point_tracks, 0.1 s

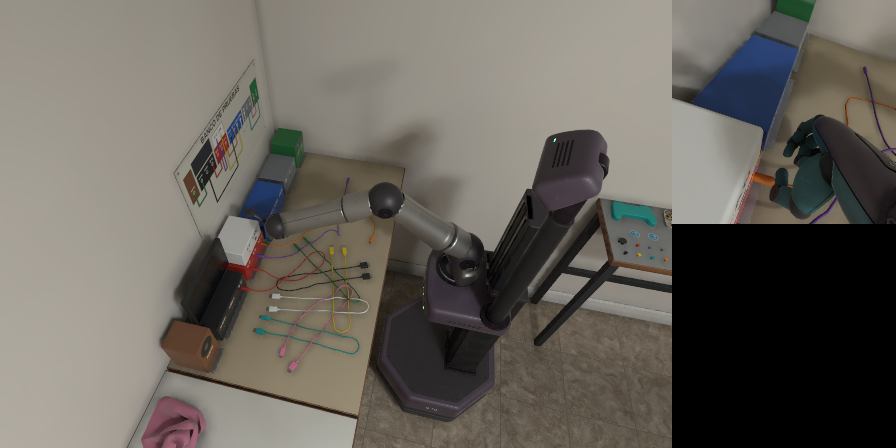R -236 52 1463, -38 60 70, 31 -63 71, 7, tips 18 31 106, 18 63 108, 7 44 74, -10 41 64, -21 39 58. Base. Camera 1220, 0 -63 -78
0: (279.2, 217.1, 1.378)
1: (268.3, 239.8, 1.453)
2: (271.5, 234.8, 1.472)
3: (0.018, 0.031, 0.106)
4: (0.018, 0.063, 0.108)
5: (0.007, 0.044, 0.074)
6: (-0.010, 0.041, 0.064)
7: (-0.021, 0.039, 0.058)
base: (0.000, 0.000, 0.000)

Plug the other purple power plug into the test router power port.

0: (291.8, 208.2, 1.394)
1: (280.2, 228.7, 1.476)
2: (285.0, 223.8, 1.496)
3: (0.017, 0.029, 0.106)
4: (0.018, 0.065, 0.107)
6: (-0.010, 0.041, 0.066)
7: (-0.021, 0.040, 0.059)
